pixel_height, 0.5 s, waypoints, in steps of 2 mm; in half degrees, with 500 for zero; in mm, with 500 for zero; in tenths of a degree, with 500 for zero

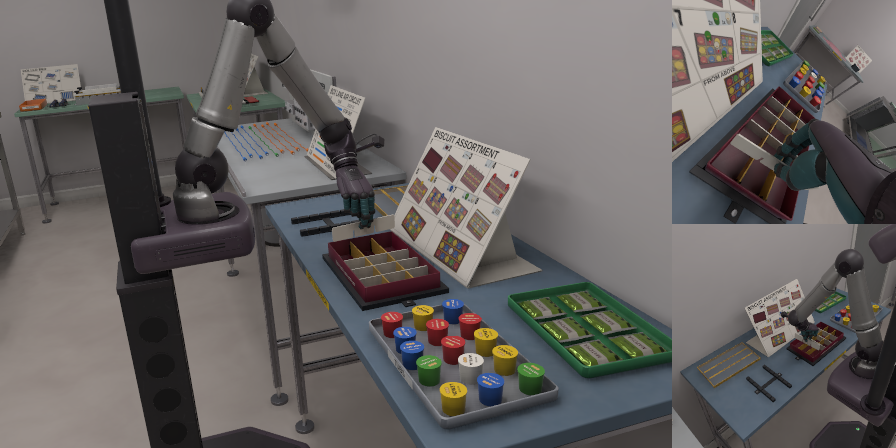R 29 511 1423, 0 100 1, 35 1 -94, 0, tips 15 39 124, 23 51 125, 6 52 125, -10 42 56, -22 42 51. Base. Camera 1460, -3 34 94, 100 7 0

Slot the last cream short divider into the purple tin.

R367226471500508500500t502516494i498492497m500493496r500500500l501499501 B500500500
